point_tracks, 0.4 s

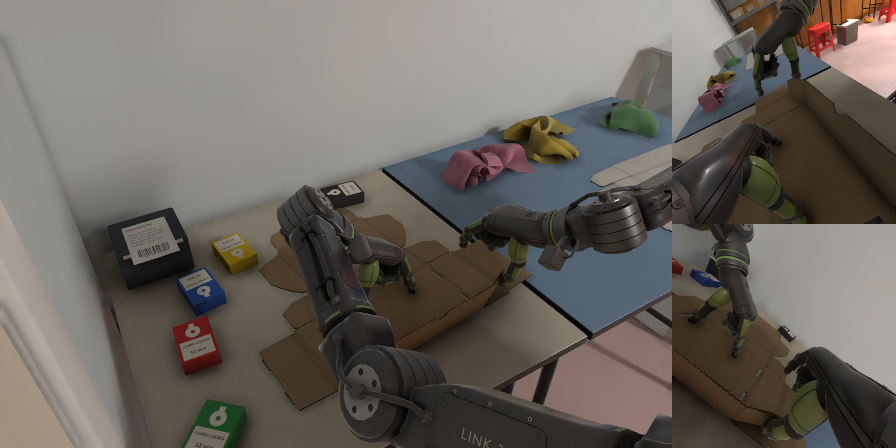R 245 59 856, -22 63 74, -64 -67 38, 50, tips 16 2 124, 15 90 125, 6 44 74, -10 41 66, -21 39 59. L 84 126 849, 17 89 43, -83 36 -43, 70, tips 13 13 123, 13 -101 125, 7 -44 66, -10 -42 58, -22 -41 53. Base. Camera 616, -3 -81 -59
0: (517.9, 211.8, 0.767)
1: (499.1, 273.8, 0.842)
2: (467.6, 244.4, 0.869)
3: (0.016, 0.002, 0.124)
4: (0.015, 0.090, 0.125)
5: (0.006, 0.044, 0.074)
6: (-0.010, 0.041, 0.066)
7: (-0.021, 0.039, 0.059)
10: (376.8, 235.5, 0.797)
11: (364.2, 311.8, 0.829)
12: (407.6, 288.4, 0.868)
13: (0.013, 0.013, 0.123)
14: (0.013, -0.101, 0.125)
15: (0.007, -0.044, 0.066)
16: (-0.010, -0.042, 0.058)
17: (-0.022, -0.041, 0.053)
base: (0.000, 0.000, 0.000)

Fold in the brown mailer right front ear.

0: (485.9, 202.5, 0.780)
1: (468.6, 268.8, 0.846)
2: (439.1, 241.2, 0.876)
3: (0.015, 0.004, 0.125)
10: (377.9, 245.4, 0.806)
11: (369.3, 319.3, 0.838)
12: (405.4, 299.9, 0.871)
13: (0.015, 0.003, 0.126)
14: (0.015, -0.096, 0.127)
15: (0.007, -0.045, 0.064)
16: (-0.010, -0.042, 0.057)
17: (-0.021, -0.041, 0.052)
